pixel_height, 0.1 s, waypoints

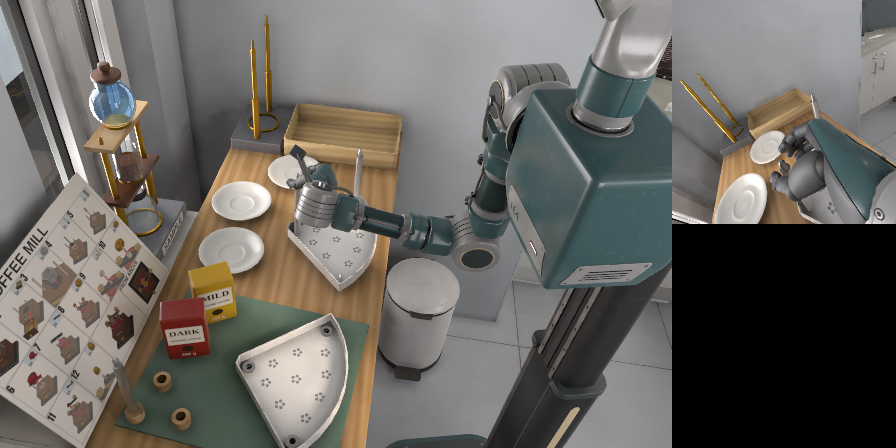R -42 820 1015, -58 55 60, 73 0 69, 31, tips 16 25 123, 21 70 125, 4 72 125, -12 73 121, -27 75 109. Base. Camera 993, 4 69 73, 100 -5 0

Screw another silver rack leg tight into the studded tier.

R298182160500501500506t499495500i500502500m500501500r500500500l499500500
